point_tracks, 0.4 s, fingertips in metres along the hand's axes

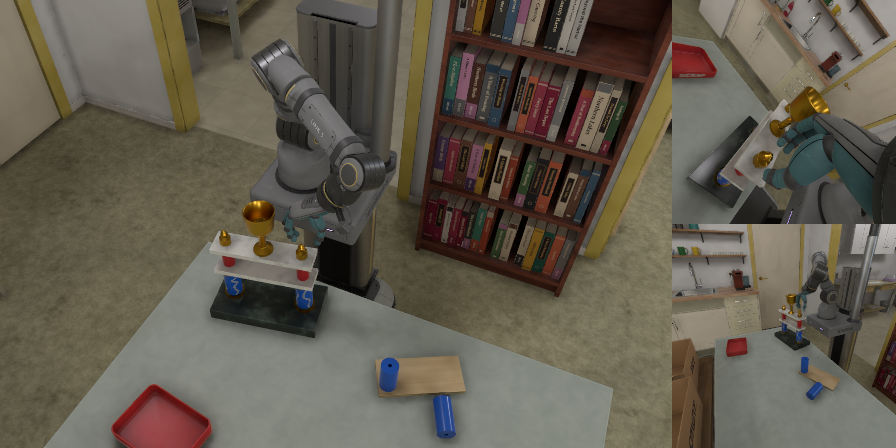R -59 28 1211, 0 69 73, -96 -21 20, 34, tips 13 16 104, 18 62 106, 4 62 105. Base. Camera 1954, 0 -69 -73
0: (302.3, 193.0, 1.124)
1: (317.8, 240.0, 1.206)
2: (291.9, 234.2, 1.217)
3 thumb: (0.013, 0.016, 0.104)
4 index: (0.018, 0.062, 0.106)
5 middle: (0.004, 0.062, 0.105)
base: (0.000, 0.000, 0.000)

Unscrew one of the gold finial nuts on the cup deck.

0: (297.5, 201.0, 1.141)
1: (312.1, 248.3, 1.220)
2: (288.4, 239.6, 1.236)
4 index: (0.018, 0.063, 0.106)
5 middle: (0.003, 0.062, 0.105)
